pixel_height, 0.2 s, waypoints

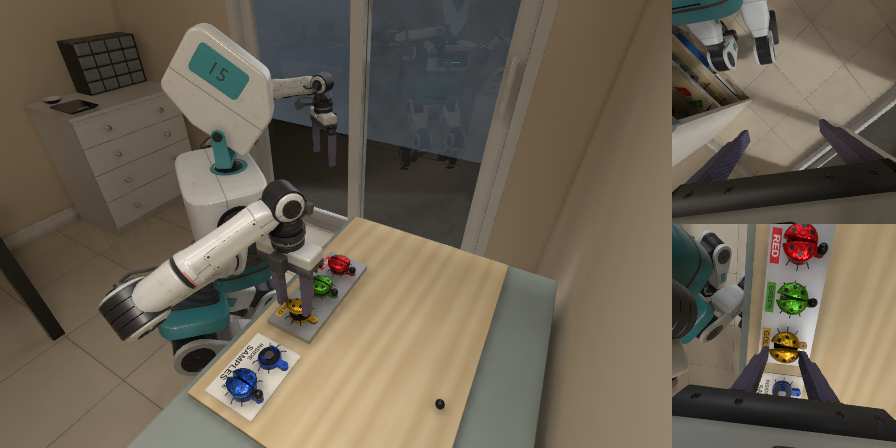R -93 599 546, 0 100 0, 86 0 -52, 55. L -47 583 1255, 0 100 0, -42 0 91, 128. Base. Camera 672, 0 58 81, 100 1 0

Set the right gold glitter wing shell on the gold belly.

R294303072500499500490 B500500500
